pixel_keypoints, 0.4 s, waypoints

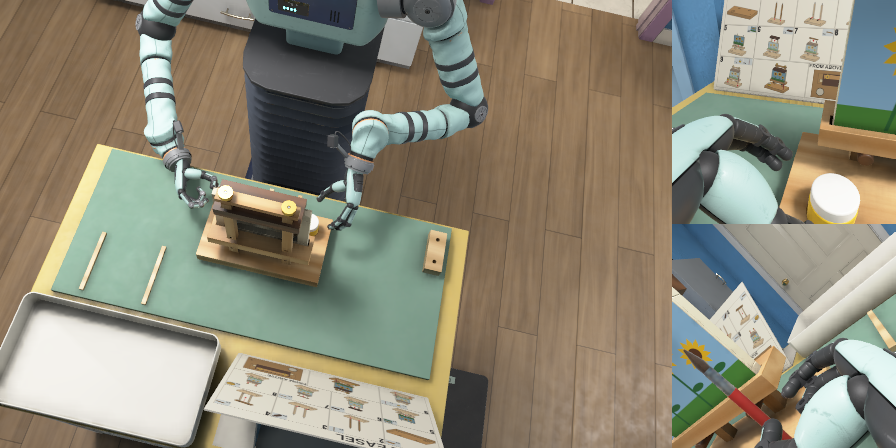R -276 -64 1337, 92 37 -9, -38 85 -36, 13, tips 15 21 90, 15 57 92, 6 37 62. L -19 -27 1337, -71 51 49, -39 -86 33, 59, tips 13 -4 105, 20 -75 106, 6 -75 106. Base. Camera 1312, 9 -40 -91

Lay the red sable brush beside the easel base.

R325425501376443501368464500t500500500i500500500m500500500 L529437500483456501498505499t500501500i500500500m500500500 B500500500
